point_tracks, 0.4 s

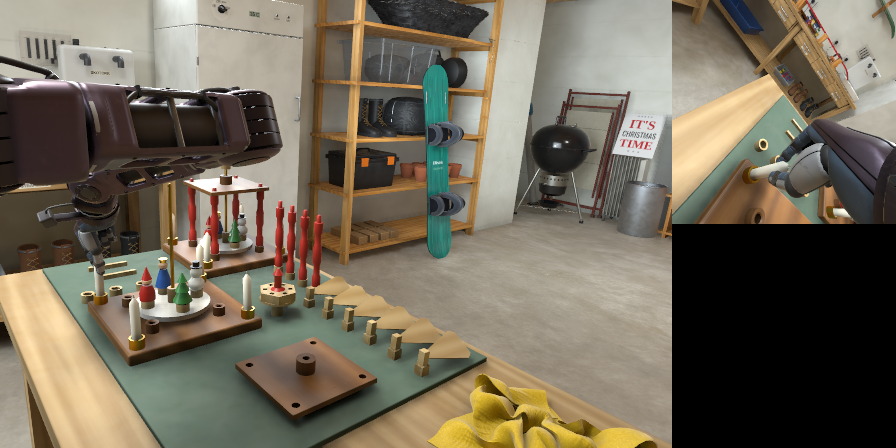R -415 74 874, 8 93 37, -64 -23 74, 3, tips 13 27 104, 13 48 106, 6 38 53, -8 36 47, -19 35 43. Base. Camera 422, 6 -96 -26
0: (78.5, 200.3, 0.830)
1: (99.1, 267.2, 0.866)
2: (95.4, 263.3, 0.883)
3: (0.013, 0.027, 0.104)
4: (0.013, 0.048, 0.106)
5: (0.006, 0.038, 0.053)
6: (-0.008, 0.036, 0.047)
7: (-0.019, 0.035, 0.043)
base: (0.000, 0.000, 0.000)

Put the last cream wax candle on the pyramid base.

0: (79.2, 206.2, 0.832)
1: (99.5, 272.5, 0.868)
2: (96.2, 269.0, 0.883)
3: (0.016, 0.048, 0.096)
4: (0.018, 0.028, 0.097)
7: (-0.018, 0.035, 0.044)
